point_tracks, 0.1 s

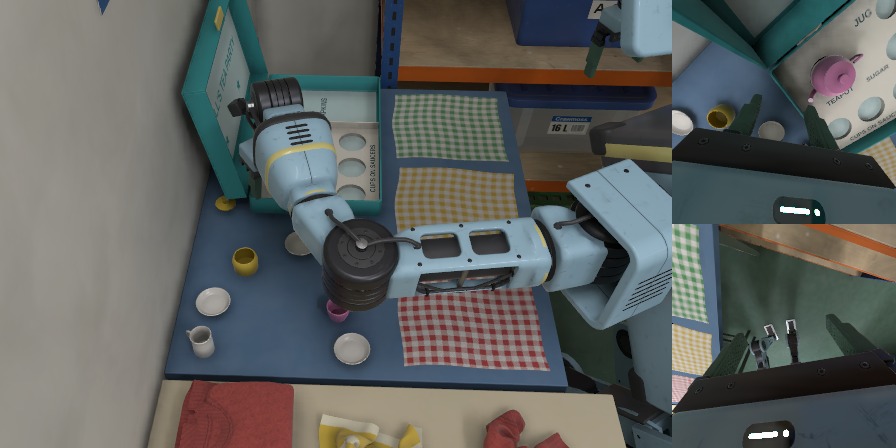R 547 -317 1326, 0 66 75, 90 -32 28, 110. L -113 -73 1208, -11 54 83, 79 -46 40, 60. Base. Camera 948, 0 -66 -75
0: (633.9, 6.3, 1.236)
1: (587.2, 69.9, 1.308)
2: (639.2, 53.2, 1.345)
10: (273.9, 138.4, 1.108)
11: (290.2, 172.4, 1.224)
12: (253.0, 191.8, 1.191)
base: (0.000, 0.000, 0.000)

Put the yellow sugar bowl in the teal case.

0: (633.8, 6.3, 1.236)
1: (587.1, 69.9, 1.308)
2: (639.2, 53.2, 1.345)
10: (265.2, 154.4, 1.084)
11: (281.8, 187.3, 1.201)
12: (244.6, 208.4, 1.167)
